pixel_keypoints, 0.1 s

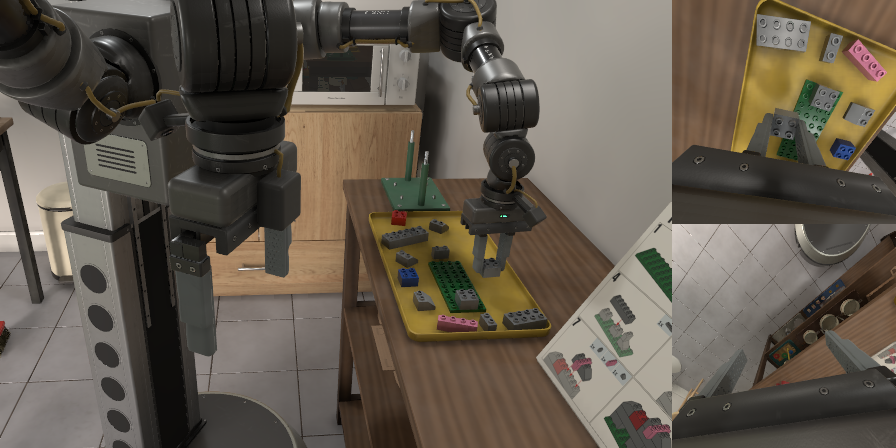R -77 59 493, -4 89 46, 38 -41 83, 110. L 271 70 1060, -3 89 46, -98 6 -19, 31. Base. Camera 603, 4 -89 -46

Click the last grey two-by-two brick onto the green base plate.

R401402500362672500443552500 L636462511621552514632552507 B500500500
